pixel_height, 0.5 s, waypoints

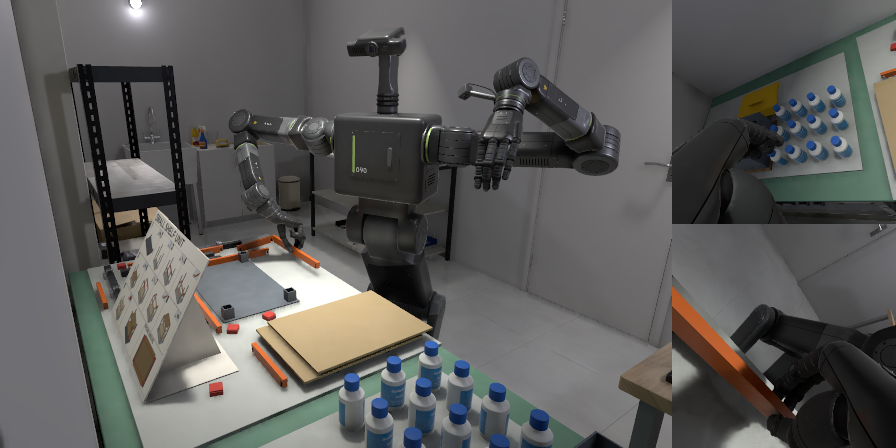R -148 546 1455, 18 95 -26, 82 0 57, 6, tips 15 37 125, 24 57 125, 6 57 125, -9 41 57, -20 38 54. L 313 191 917, 0 100 0, 51 0 86, 96, tips 15 12 123, 21 -106 124, 4 -106 125, -13 -107 122, -28 -104 102. Base. Camera 598, 0 30 95, 100 0 0

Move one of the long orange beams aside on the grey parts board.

R293249045500500500494t502521492i498490496m499490495r500500500l500501500 L487177407500500500500 B500500500
